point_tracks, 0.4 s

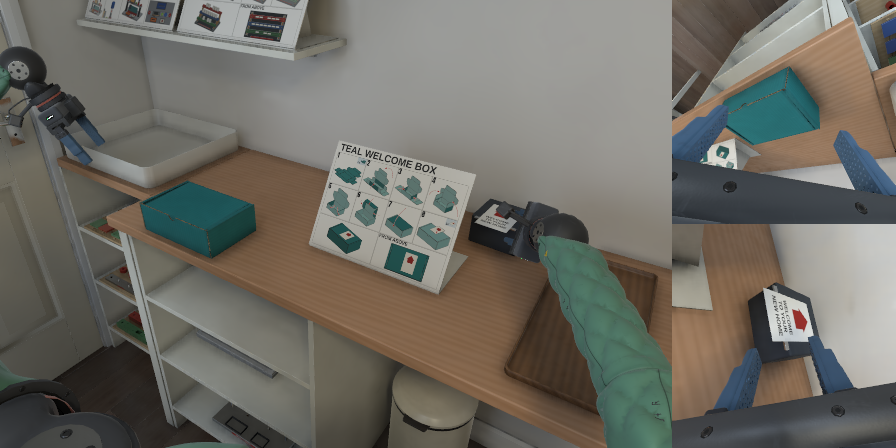R 387 8 1067, -2 -8 100, 33 -94 -7, 50. L -563 -173 1143, 45 73 51, -17 -49 86, 110. Base. Camera 661, 1 -86 -51
0: (537.8, 232.2, 0.947)
1: (508.5, 241.9, 1.070)
2: (520.1, 211.5, 1.065)
10: (52.6, 103.6, 1.082)
11: (98.0, 138.4, 1.198)
12: (83.7, 158.6, 1.087)
base: (0.000, 0.000, 0.000)

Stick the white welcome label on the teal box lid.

0: (536.3, 231.4, 0.947)
1: (507.2, 241.0, 1.069)
2: (518.9, 210.6, 1.064)
10: (51.5, 103.2, 1.079)
11: (97.2, 138.1, 1.195)
12: (82.7, 158.3, 1.084)
base: (0.000, 0.000, 0.001)
